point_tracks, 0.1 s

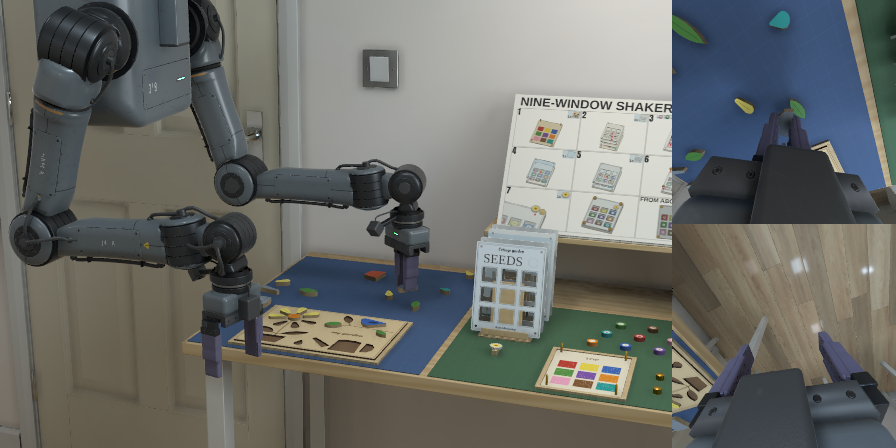R -169 222 1696, 0 96 26, -55 22 -81, 94. L 145 120 2112, 1 96 27, 49 23 -84, 18. Base. Camera 720, 0 -97 -26
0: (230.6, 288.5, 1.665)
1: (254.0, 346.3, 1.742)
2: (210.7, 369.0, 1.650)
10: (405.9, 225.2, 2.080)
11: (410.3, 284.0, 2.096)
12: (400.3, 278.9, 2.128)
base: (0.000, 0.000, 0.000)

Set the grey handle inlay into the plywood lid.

0: (230.7, 288.3, 1.664)
1: (254.1, 346.1, 1.742)
2: (210.8, 368.9, 1.650)
10: (399.8, 230.9, 2.039)
11: (399.8, 289.9, 2.060)
12: (398.4, 286.7, 2.079)
